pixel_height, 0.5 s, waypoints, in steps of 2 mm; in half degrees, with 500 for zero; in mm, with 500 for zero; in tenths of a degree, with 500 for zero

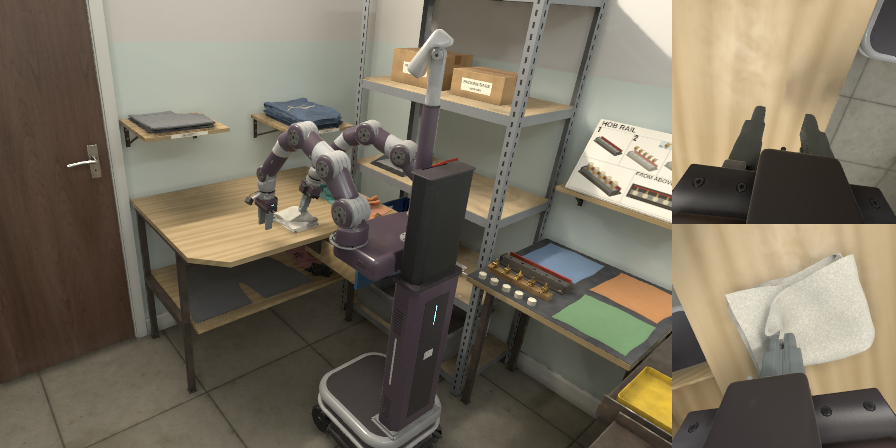R -95 860 1938, -31 95 -2, -53 -16 83, 3. L -236 861 1768, -4 100 6, 62 8 -78, 41. Base. Camera 1744, 3 43 90, 100 -6 0

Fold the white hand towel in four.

R297218427511495478499 L256224443500500500500 B500500500
